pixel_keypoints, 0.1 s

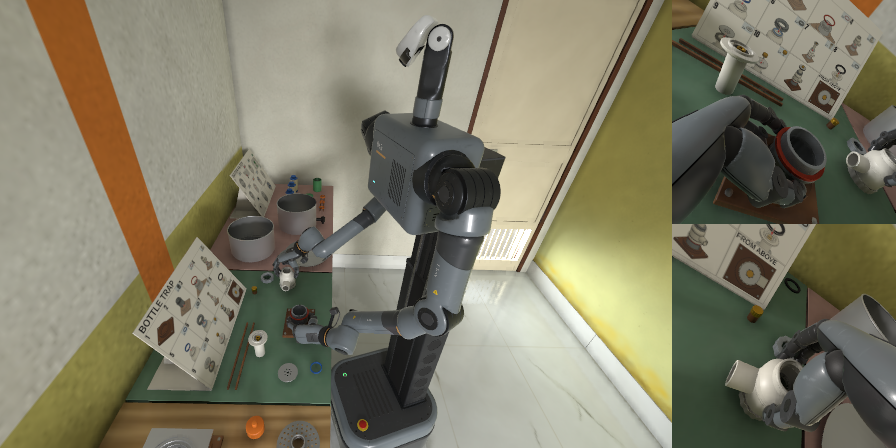R -204 209 1265, -3 84 54, -98 -14 16, 54, tips 16 12 123, 27 83 125, 6 83 124, -13 40 64. L -130 344 1098, -30 -17 94, 93 -26 25, 35, tips 16 -11 124, 27 -82 125, 6 -44 72, -13 -41 64. Base. Camera 930, 4 -84 -54

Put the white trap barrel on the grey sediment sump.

R449538499457574500444570498t503532493i499482497m500482496r500500498 L470665500469636498458642502t503468494i497531493m500500497r500500497 B500500500
